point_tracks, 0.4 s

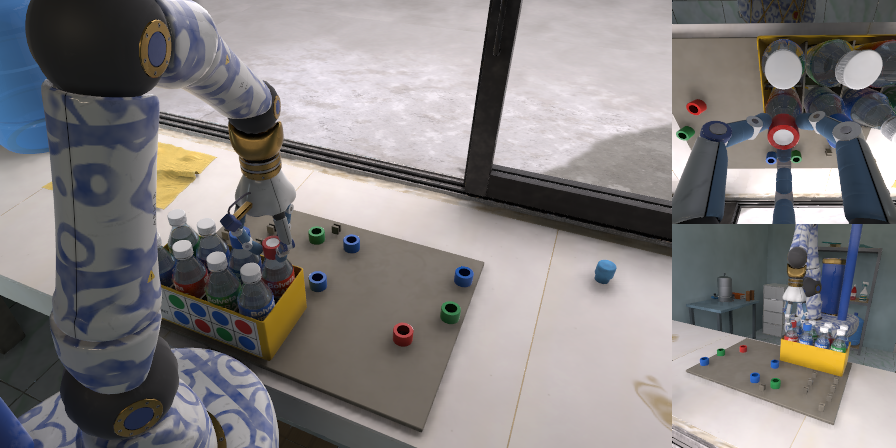R -104 36 866, 3 77 63, -56 -51 65, 33, tips 0 -25 146, 21 12 146, -21 12 146. Base. Camera 748, -3 -78 -63
0: (263.2, 184.9, 0.790)
1: (279.8, 253.5, 0.849)
2: (264.3, 236.4, 0.883)
3: (0.000, -0.025, 0.146)
4: (0.021, 0.012, 0.146)
5: (-0.021, 0.012, 0.146)
base: (0.000, 0.000, 0.000)

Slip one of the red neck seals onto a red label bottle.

0: (262.7, 172.7, 0.777)
1: (280.6, 244.4, 0.833)
2: (263.0, 225.3, 0.872)
3: (0.000, -0.029, 0.146)
4: (0.023, 0.013, 0.146)
5: (-0.024, 0.014, 0.146)
